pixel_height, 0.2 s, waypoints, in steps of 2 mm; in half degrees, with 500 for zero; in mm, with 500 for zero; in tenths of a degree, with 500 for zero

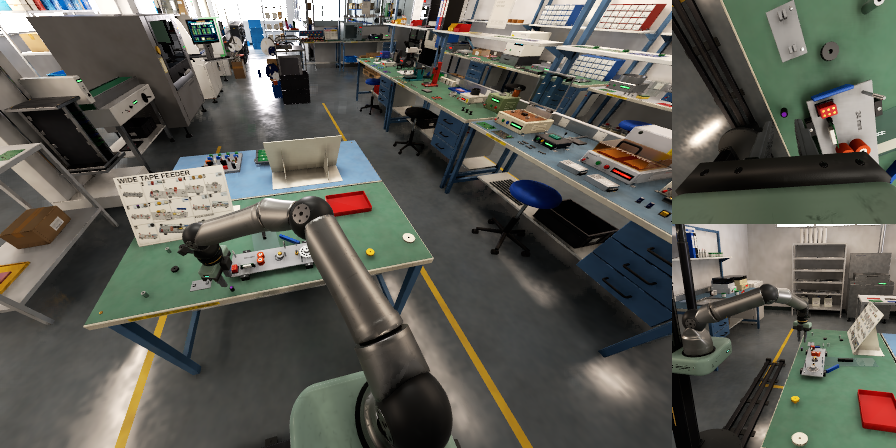R -388 689 432, 0 100 0, 4 0 100, 30. Base. Camera 1566, 0 70 72, 100 0 0

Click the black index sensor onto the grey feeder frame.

R227281429
